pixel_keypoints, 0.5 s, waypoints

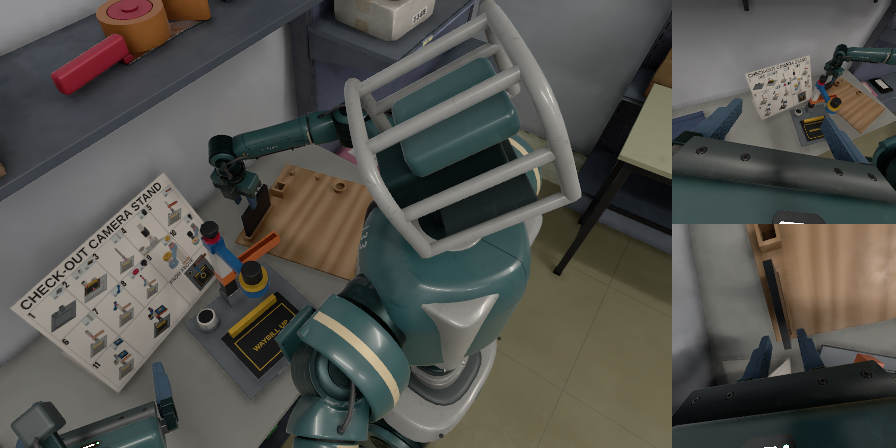R -238 -59 1196, 7 49 87, 93 28 -24, 36. L -256 186 496, -42 -28 87, 90 -24 36, 110. Base. Camera 1039, -1 -62 -78

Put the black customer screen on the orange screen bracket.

R403445543405477539423485539 L262868500 B500500500
